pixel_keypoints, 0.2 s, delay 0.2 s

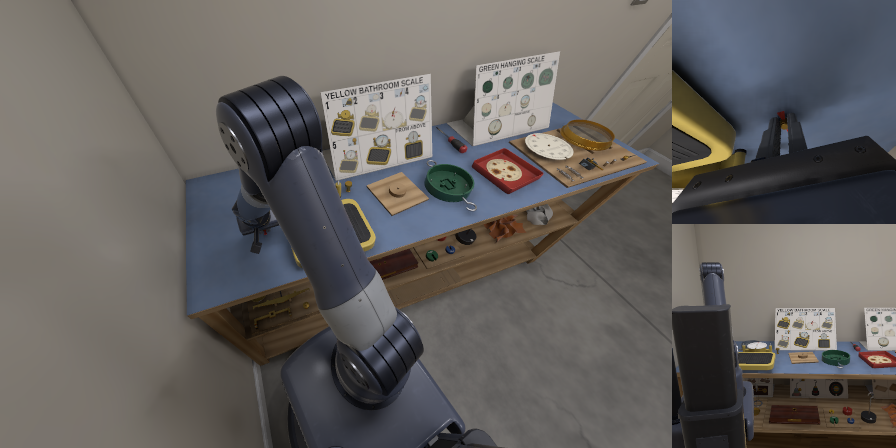R -227 16 821, -13 26 96, -94 28 -21, 13. Base. Camera 675, 0 -61 -79

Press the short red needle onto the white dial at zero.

R425467455434485461428487464 B500500500
